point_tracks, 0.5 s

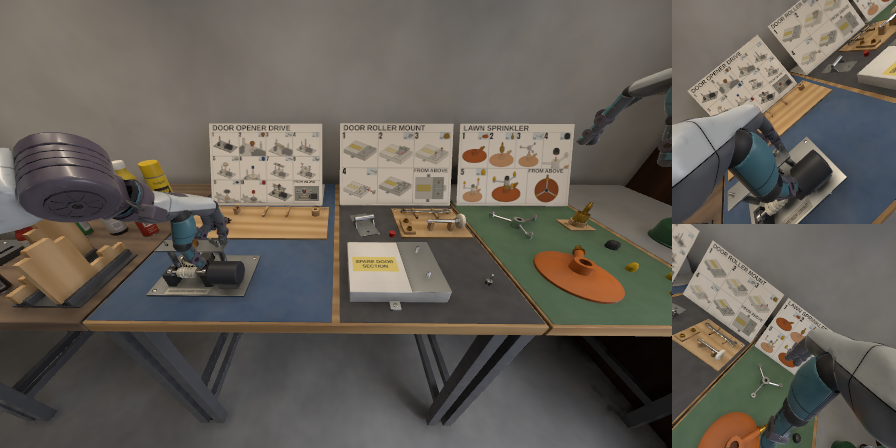R 587 -159 456, 0 82 57, -8 -56 82, 119, tips 21 -14 152, 30 130 154, 6 130 155. L -279 55 497, 0 79 61, -22 59 -77, 34, tips 21 -24 153, 20 -102 155, 9 -54 93. Base. Head -5 34. Camera 430, 0 -82 -57
0: (673.7, 73.9, 0.388)
1: (667.7, 155.5, 0.399)
2: (588.8, 136.3, 0.513)
3: (0.021, -0.014, 0.152)
4: (0.030, 0.130, 0.154)
5: (0.006, 0.130, 0.155)
10: (187.3, 201.5, 0.424)
11: (200.6, 256.3, 0.476)
12: (216.6, 239.7, 0.518)
13: (0.021, -0.024, 0.153)
14: (0.020, -0.102, 0.155)
15: (0.009, -0.054, 0.093)
base: (0.000, 0.000, 0.000)
head: (-0.079, 0.601)

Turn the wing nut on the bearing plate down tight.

0: (676.4, 73.0, 0.385)
1: (670.0, 155.2, 0.396)
2: (590.3, 135.8, 0.510)
10: (186.8, 202.9, 0.418)
11: (202.9, 255.6, 0.476)
12: (214.4, 244.0, 0.505)
13: (0.021, -0.023, 0.153)
14: (0.027, -0.060, 0.146)
base: (0.000, 0.000, 0.001)
head: (-0.082, 0.600)
